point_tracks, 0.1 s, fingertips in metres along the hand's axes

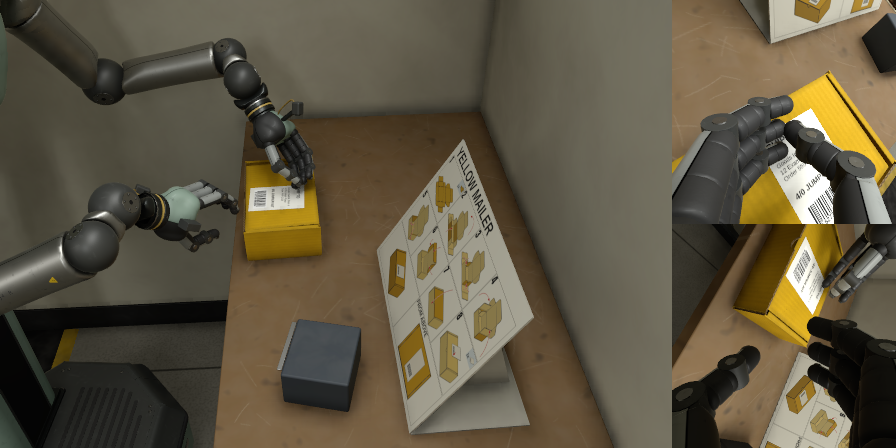R -215 -9 1211, 52 7 85, 38 -91 -16, 40, tips 0 -30 145, 23 28 147, 0 28 146, -23 28 146. L -76 -96 1377, 51 86 -2, -55 31 -77, 0, tips 0 9 145, 23 -2 146, 0 -6 148, -23 -2 146. Base. Camera 942, -2 -75 -66
0: (168.3, 212.6, 1.109)
1: (210.9, 232.9, 1.216)
2: (222.5, 202.7, 1.206)
3 thumb: (0.000, -0.030, 0.145)
4 index: (0.023, 0.028, 0.147)
5 middle: (0.000, 0.028, 0.146)
6 ring: (-0.023, 0.028, 0.146)
10: (268.9, 126.5, 1.380)
11: (295.4, 177.5, 1.369)
12: (301.1, 175.1, 1.385)
13 thumb: (0.000, 0.009, 0.145)
14 index: (0.023, -0.002, 0.146)
15 middle: (0.000, -0.006, 0.148)
16 ring: (-0.023, -0.002, 0.146)
base: (0.000, 0.000, 0.000)

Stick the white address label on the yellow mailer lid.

0: (168.7, 212.6, 1.109)
1: (211.1, 233.0, 1.216)
2: (222.6, 202.7, 1.207)
4 index: (0.023, 0.028, 0.146)
10: (269.8, 130.7, 1.388)
11: (296.1, 181.4, 1.377)
12: (301.8, 178.9, 1.393)
13 thumb: (0.000, 0.006, 0.143)
14 index: (0.023, -0.001, 0.145)
15 middle: (0.000, -0.003, 0.146)
16 ring: (-0.023, -0.002, 0.145)
